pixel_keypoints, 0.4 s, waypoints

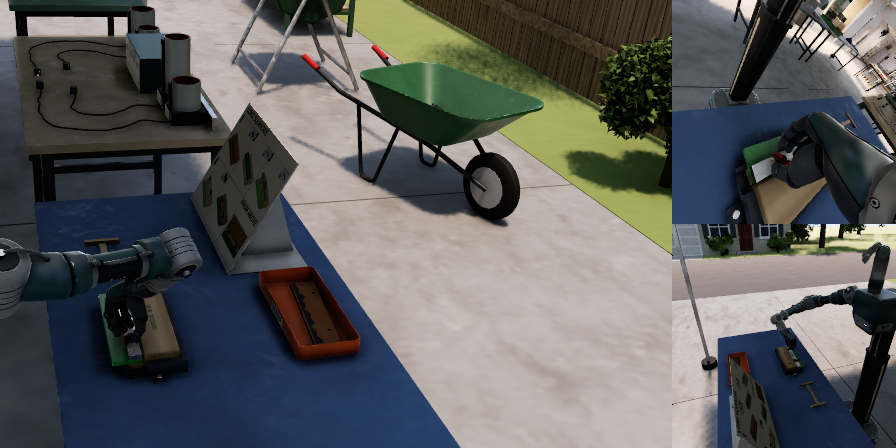R -390 203 1664, -8 90 43, -86 -28 42, 24, tips 15 27 124, 21 67 125, 4 66 125, -13 64 122, -28 68 109. Base. Camera 999, 8 -90 -43

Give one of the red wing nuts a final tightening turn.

R291579501299666503286658499t500506500i500494500m500492500r500492500l500492500 B500500500
